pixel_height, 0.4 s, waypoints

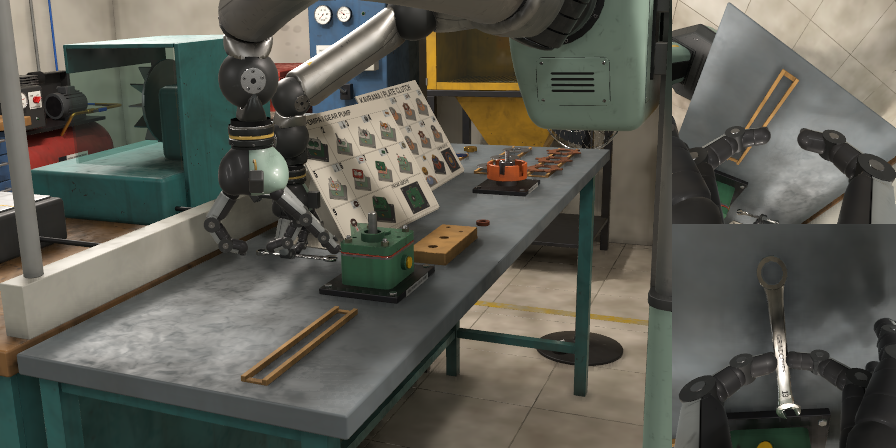R -98 486 1645, 0 100 2, 41 -2 91, 7, tips 0 -15 129, 23 89 139, 0 9 131, -23 91 138. L -118 331 1140, -1 100 0, -100 -1 -6, 24, tips 0 22 129, 23 -102 129, 0 -20 130, -23 -101 131. Base. Camera 511, -1 25 97, 100 4 0

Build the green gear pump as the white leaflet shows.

R294248039501500499493t500504498i500499501m500494497r500498501 L256252179500500500501t500500500i500501501m500500500r500497497 B500500500
